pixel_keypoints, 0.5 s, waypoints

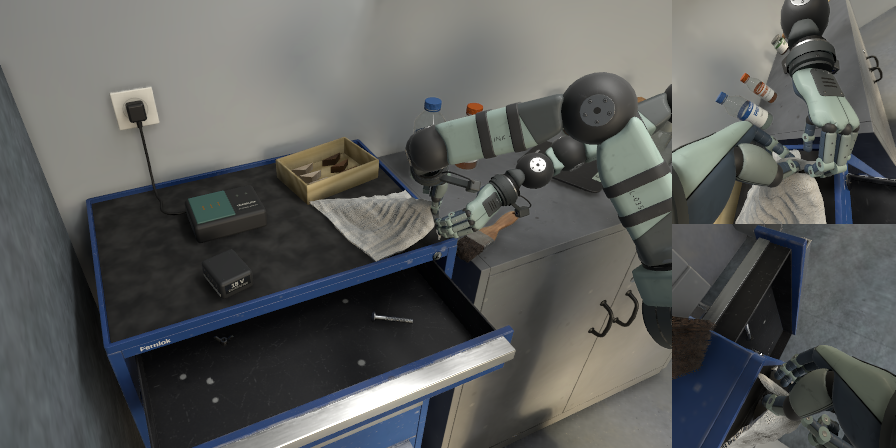R 218 2 1057, -80 23 56, -36 57 -74, 22, tips 13 22 105, 18 57 105, 3 57 106, -10 57 102. L 195 -32 1032, 0 80 60, -35 56 -75, 0, tips 14 -35 104, 14 -47 106, 5 -38 53, -8 -36 47. Camera 806, 0 -79 -61

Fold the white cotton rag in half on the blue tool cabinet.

R661479503606494499603508507t500506500i500495500m500494500r500495500 L606387493598472494600463494t502474486i505530482m500500500r500501502
